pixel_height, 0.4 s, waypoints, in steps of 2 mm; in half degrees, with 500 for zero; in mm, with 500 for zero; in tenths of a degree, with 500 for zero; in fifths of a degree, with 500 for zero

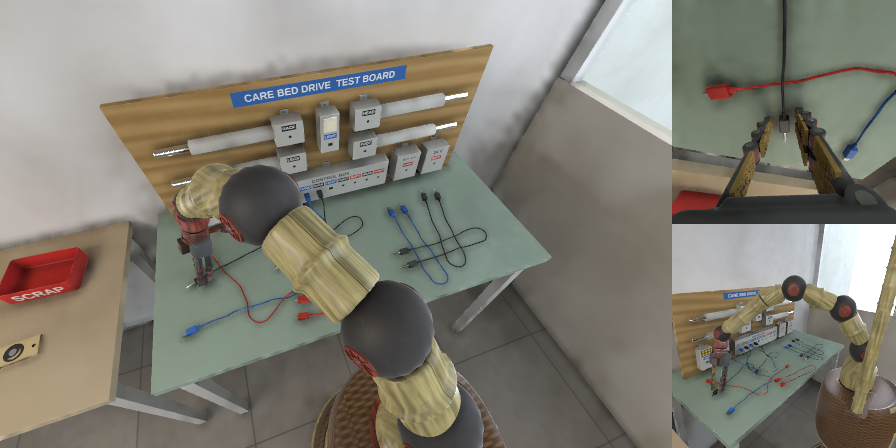R -411 814 440, -20 96 -17, 64 0 -77, 36. Base. Head -19 52. Camera 1643, 0 79 61, 100 0 0

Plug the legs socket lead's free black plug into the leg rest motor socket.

R201273412500499500464 B500500500 E500500
